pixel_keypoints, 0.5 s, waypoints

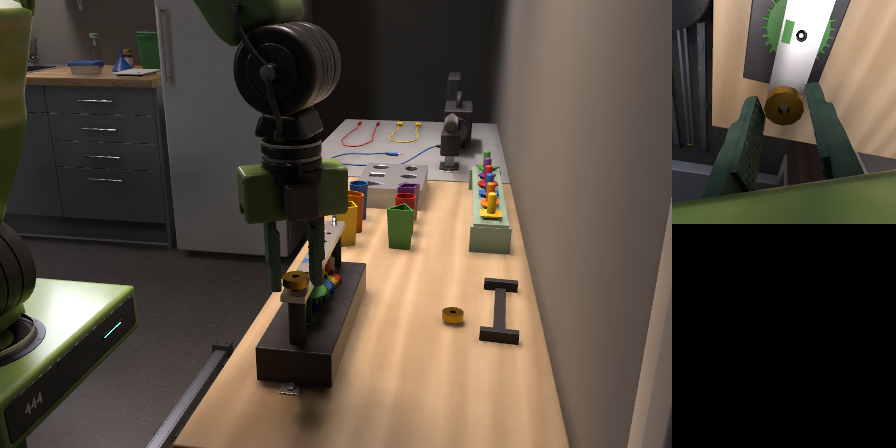R -46 70 729, 1 94 33, 95 -11 28, 36. Base. Camera 426, 0 -94 -33

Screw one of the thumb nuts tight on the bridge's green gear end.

R456439500446605478471577521 B500500500
